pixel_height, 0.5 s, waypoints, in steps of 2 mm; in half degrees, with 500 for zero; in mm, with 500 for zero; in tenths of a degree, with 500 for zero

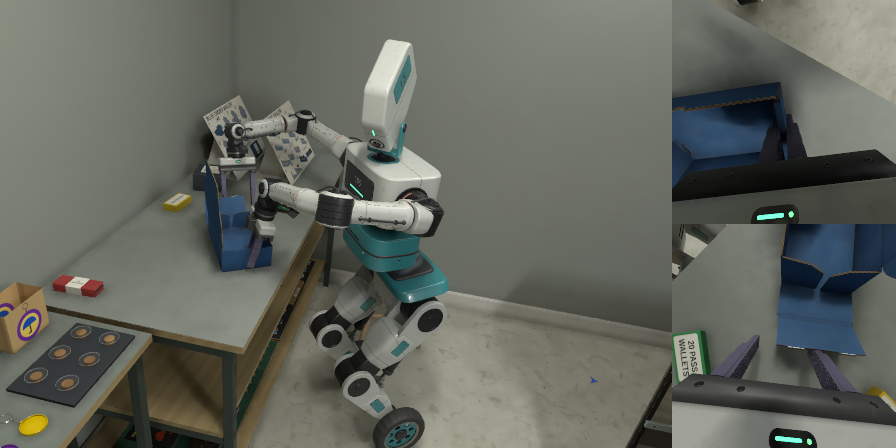R -286 808 1668, 12 95 -30, -93 0 -37, 91. L -191 839 1313, -23 97 -2, 38 7 -92, 9. Base. Camera 1663, 4 46 89, 100 -9 0

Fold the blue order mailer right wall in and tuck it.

R245214410498499499500 L249264406501500500491 B500500500
